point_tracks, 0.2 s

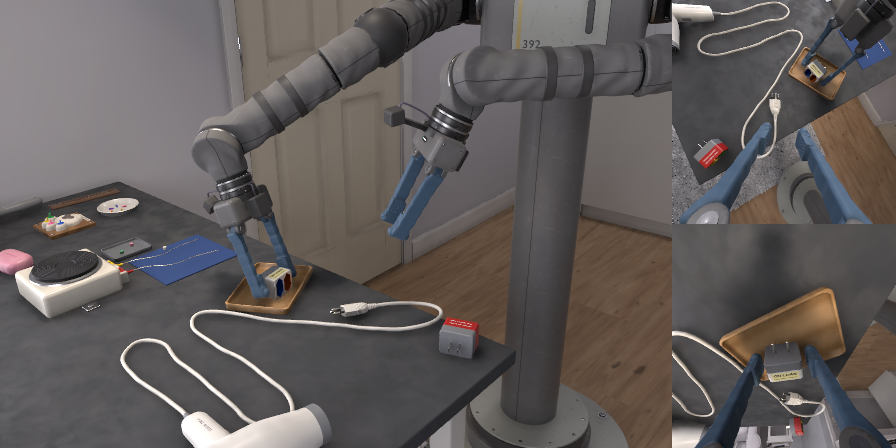R -110 97 1098, 35 92 19, 52 -35 78, 65. L 97 -4 994, -42 84 35, -14 -44 88, 38. Camera 545, -5 -92 -39
0: (247.2, 215.5, 1.075)
1: (257.6, 288.7, 1.064)
2: (286.5, 268.3, 1.131)
10: (431.4, 155.1, 0.951)
11: (391.7, 213.0, 1.019)
12: (400.0, 229.1, 0.968)

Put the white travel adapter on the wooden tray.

0: (241.5, 199.7, 1.069)
1: (252.0, 273.2, 1.057)
2: (281.4, 253.6, 1.124)
